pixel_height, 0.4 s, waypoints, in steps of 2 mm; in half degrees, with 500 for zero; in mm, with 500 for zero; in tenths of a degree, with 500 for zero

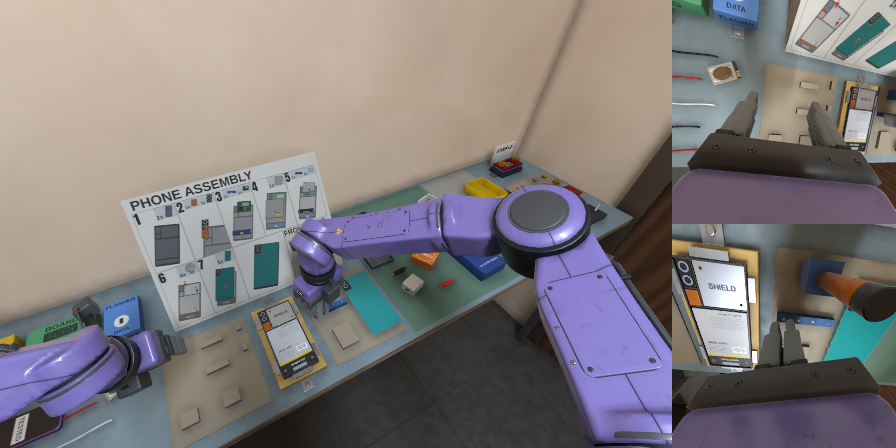R -35 611 404, 0 100 0, 70 0 71, 8. L -310 541 261, -8 87 48, 89 -15 43, 70. Base. Camera 1450, 0 66 75, 100 0 0

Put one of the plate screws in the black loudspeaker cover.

R320311413500500500501 L156356455500500500500 B500500500
